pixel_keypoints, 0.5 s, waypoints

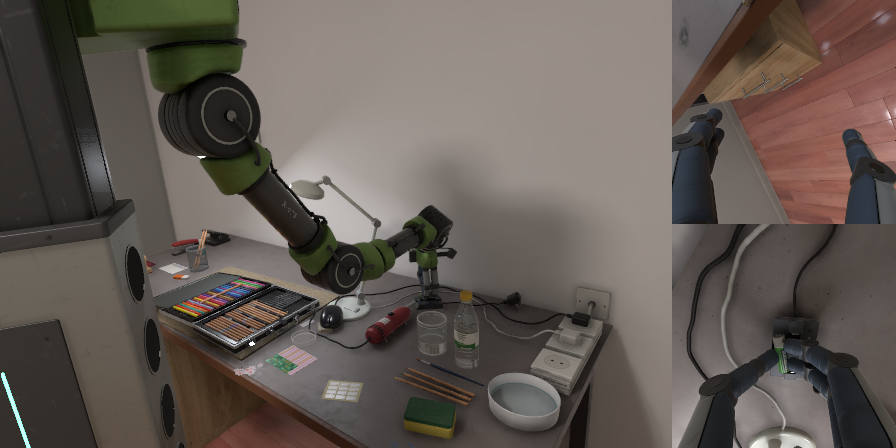R 259 197 1205, 9 96 26, 12 25 -96, 5, tips 0 -14 144, 12 8 145, -12 9 145. L -757 293 1275, -3 72 69, 24 68 -70, 126, tips 0 75 145, 12 -74 147, -12 -74 147. Camera 1252, -9 -96 -28

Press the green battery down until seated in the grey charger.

R588539500588597495590600502t500522489i500482491m500480490 L233608500245675500253614500
